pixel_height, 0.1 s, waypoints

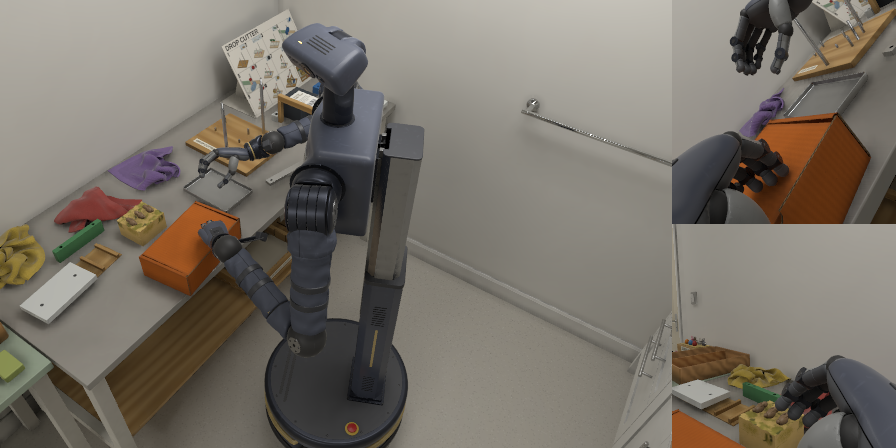R -330 1135 1325, -48 61 -63, -85 -49 17, 44, tips 15 17 124, 21 76 125, 4 76 126, -13 77 122, -27 78 110. L -290 1230 1142, -16 94 30, 40 34 -85, 68, tips 15 -5 125, 21 -89 125, 4 -88 126, -13 -89 122, -28 -90 109. Base. Camera 1312, 3 70 71, 100 -4 0

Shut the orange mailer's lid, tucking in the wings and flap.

R211178177t500500500i500499500m500499500l500500500 L215241086500500499501t500501500i500500500m500501500r500500500l500500500 B500500500
